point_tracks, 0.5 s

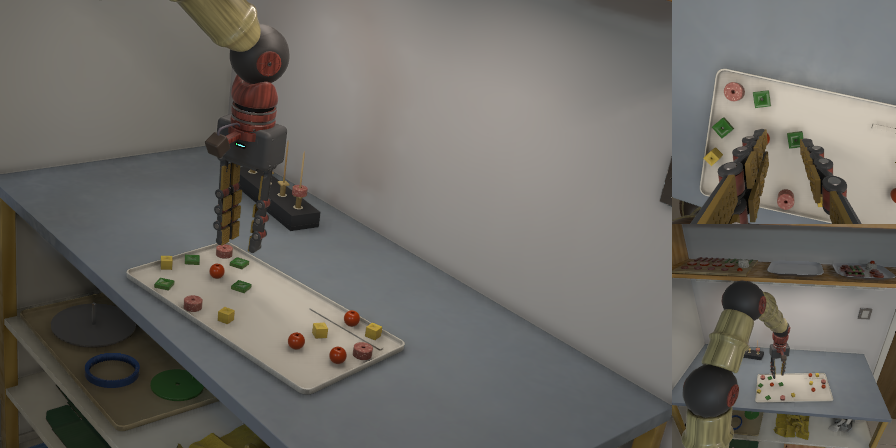R -141 14 1445, -13 89 44, 86 32 -39, 36. Base. Camera 691, 12 -91 -40
0: (248.2, 158.7, 1.392)
1: (225.7, 226.1, 1.456)
2: (256.5, 238.3, 1.434)
base: (0.000, 0.000, 0.000)

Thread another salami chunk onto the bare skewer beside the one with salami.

0: (202.9, 181.0, 1.322)
1: (189.1, 250.8, 1.391)
2: (206.7, 267.6, 1.349)
